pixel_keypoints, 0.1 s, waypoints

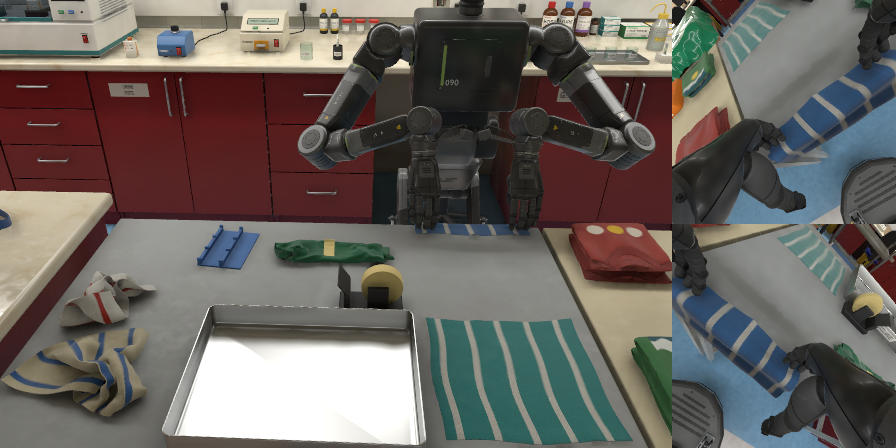R 228 -33 1422, 0 72 69, 2 69 -72, 88, tips 15 -4 124, 21 98 125, 4 98 125, -13 99 121, -28 99 105. L 438 -30 1416, 3 72 69, 10 -69 71, 83, tips 15 2 124, 21 -96 125, 4 -96 125, -13 -96 122, -28 -97 106. Base. Camera 1520, 0 -86 -51

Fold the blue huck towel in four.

R595426501587458503593505500t500500500i499499500m500500501r500501500l500499501 L683427502671461502675504503t500500500i500499500m500498500r500500500l500500500 B500499500
